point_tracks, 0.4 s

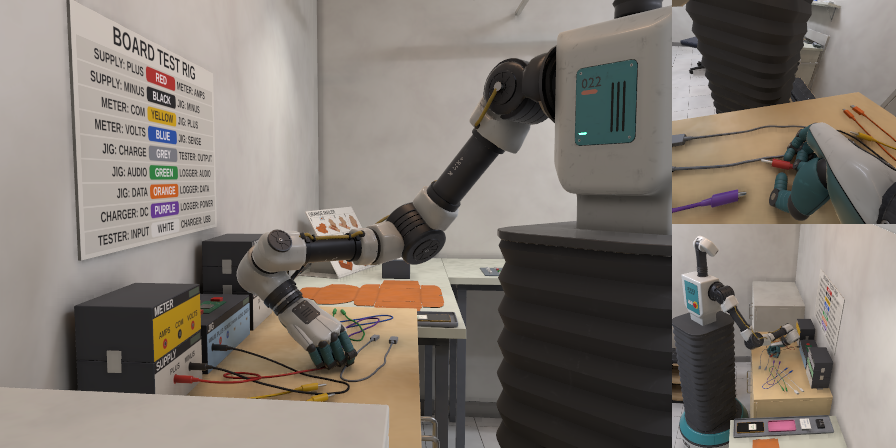R 6 252 1010, 34 88 35, 64 6 -77, 8, tips 18 30 106, 18 63 107, 6 43 74, -10 40 66, -22 39 59. Base. Camera 1198, -1 -100 -8
0: (315.2, 308.4, 0.969)
1: (333.6, 361.6, 1.021)
2: (343.8, 365.6, 0.999)
3: (0.018, 0.030, 0.106)
4: (0.018, 0.063, 0.107)
5: (0.006, 0.043, 0.074)
6: (-0.010, 0.040, 0.066)
7: (-0.022, 0.039, 0.059)
base: (0.000, 0.000, 0.000)

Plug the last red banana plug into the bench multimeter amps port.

0: (315.7, 310.4, 0.969)
1: (334.9, 363.9, 1.019)
2: (343.5, 367.3, 1.001)
3: (0.017, 0.033, 0.106)
4: (0.018, 0.060, 0.108)
5: (0.006, 0.044, 0.074)
7: (-0.021, 0.039, 0.059)
